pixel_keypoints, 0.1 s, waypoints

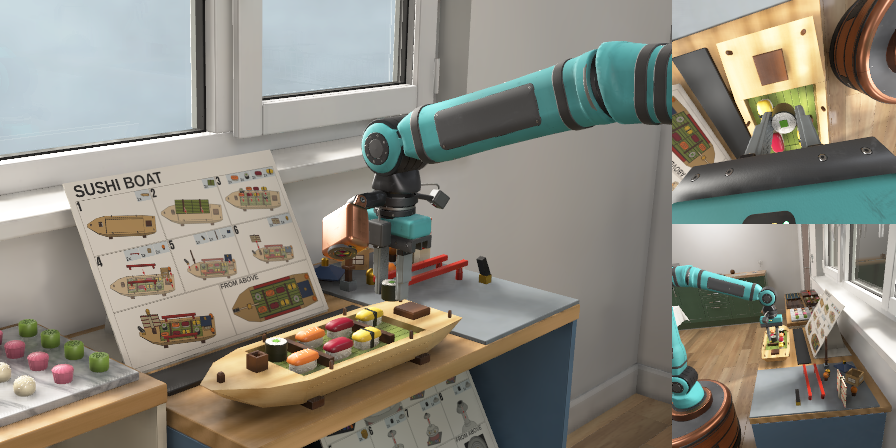R 85 99 1558, -2 97 26, 72 19 -67, 31. Camera 596, 2 -97 -25

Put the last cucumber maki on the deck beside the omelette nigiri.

R562501489548609488571620490
